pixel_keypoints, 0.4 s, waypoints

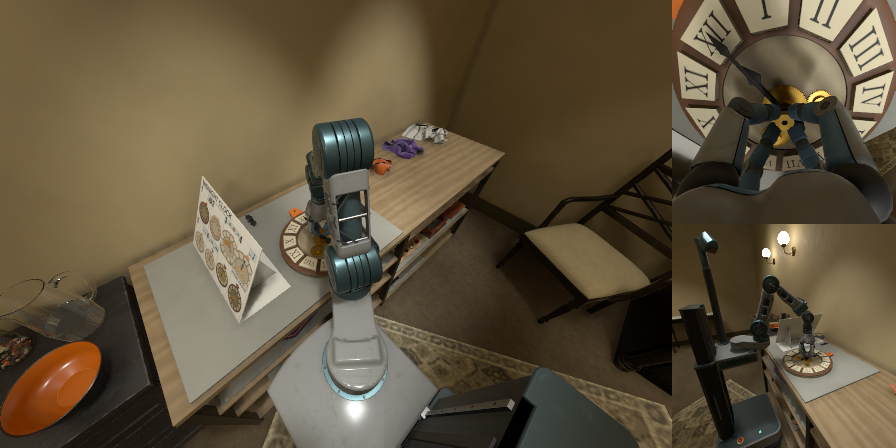R -55 23 880, 0 67 74, 72 52 -47, 20, tips 0 -18 157, 20 0 157, 0 20 157, -19 0 157. Base. Head -41 48. Camera 1566, 0 -67 -74

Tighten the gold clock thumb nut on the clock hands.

R484474500482501506489513494t500498500i502500500m500502500r498500500 B500500500
